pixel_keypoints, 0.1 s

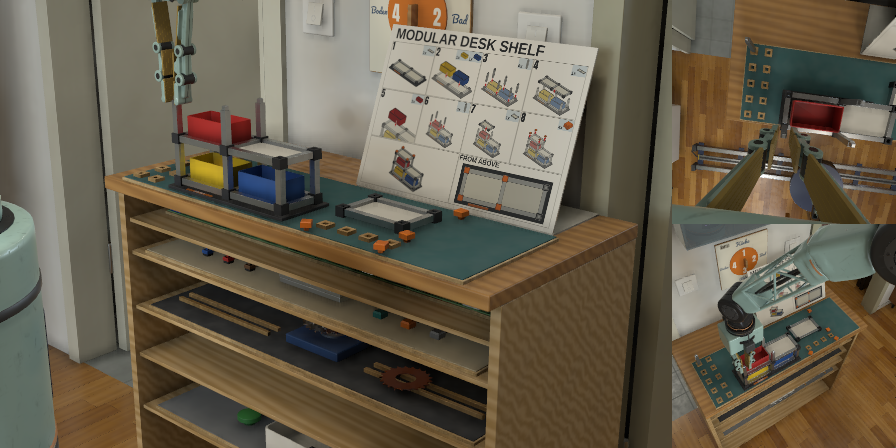R -281 -237 1869, 0 95 32, 73 22 -65, 22. Camera 558, -1 -95 -32

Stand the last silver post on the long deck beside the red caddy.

R339169502
